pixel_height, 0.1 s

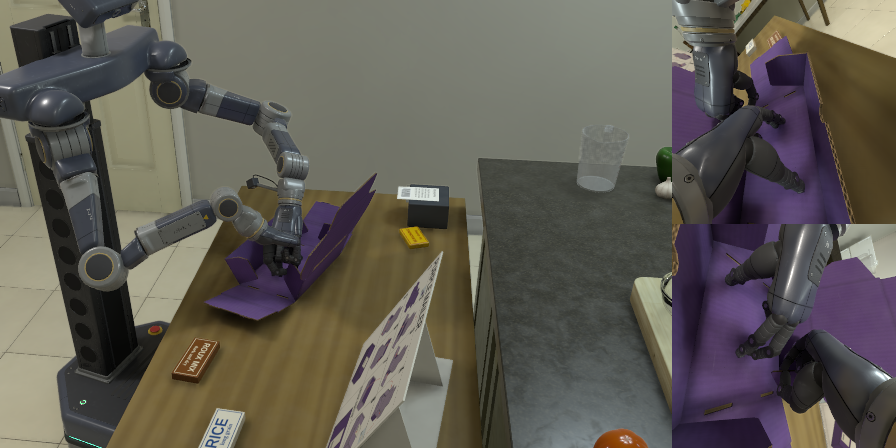R -112 969 1437, 20 92 -32, 86 -2 50, 0, tips 15 37 106, 19 51 108, 7 46 60, -10 43 56, -22 42 51. L -136 993 1544, 2 100 -3, 15 2 99, 95, tips 13 8 124, 24 -102 125, 6 -104 125, -10 -40 66, -21 -39 59. Base. Camera 1008, 0 50 87, 100 0 0

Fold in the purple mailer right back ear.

R288277033501499502500t505511495i502490493m500500502r500500500l501500501 L282263000503499501498t505498501i500501500m497499501r500500500l500500500 B500500500
